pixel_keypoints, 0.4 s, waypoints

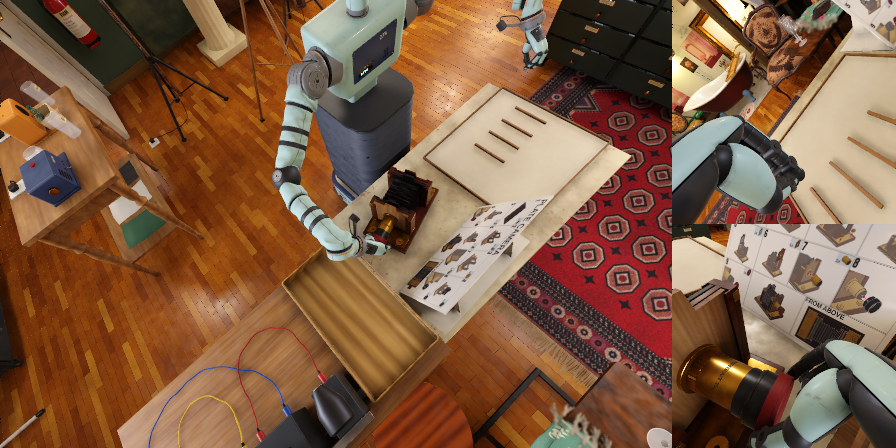R 142 52 987, 25 -24 94, 88 47 -11, 36, tips 11 5 105, 11 69 105, 5 37 55. L 624 -510 973, 21 40 89, -50 -74 45, 0, tips 12 -36 99, 19 -36 103, 6 -38 103. Base. Camera 1037, -20 -40 -89

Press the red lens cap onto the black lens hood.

R538538503534513503551527502t501497500i500503500m500500501 L705211501687262501692267501t500495497i500501499m498503498 B501500500
